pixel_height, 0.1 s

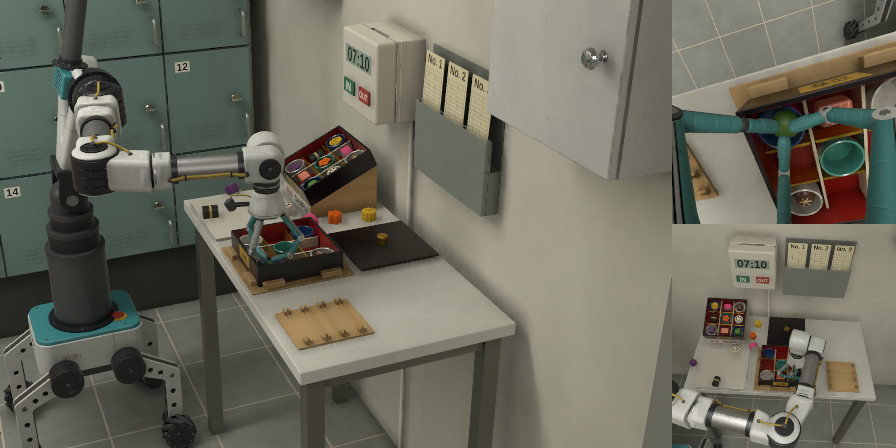R -154 1031 1929, 0 100 0, 38 0 92, 12, tips 0 -13 167, 11 6 167, -10 6 166. Base. Camera 1047, 0 43 90, 100 0 0

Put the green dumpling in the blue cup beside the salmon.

R268270015500500500497t500501499i498499499m502499499 B500500500
